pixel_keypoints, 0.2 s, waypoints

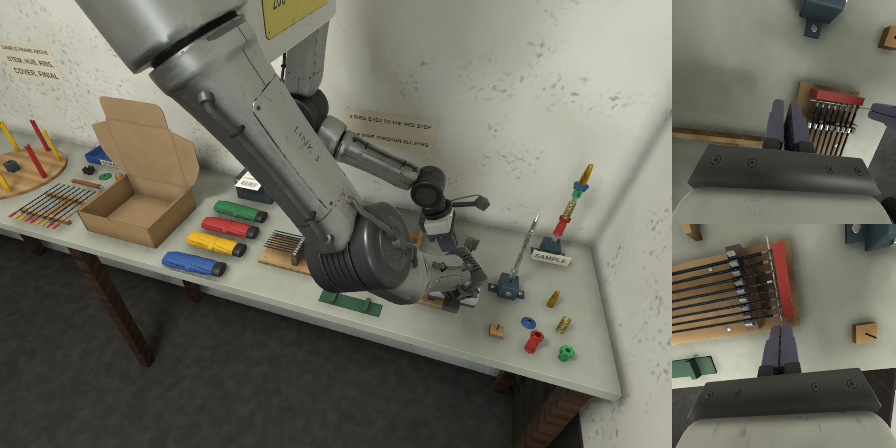R 253 163 874, 15 42 89, 95 20 -25, 0. L 278 50 966, 41 77 48, -32 62 -72, 6. Base. Camera 742, -1 -76 -65

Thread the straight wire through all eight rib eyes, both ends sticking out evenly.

R620579509609602507615603509 L597471500611535497612523503
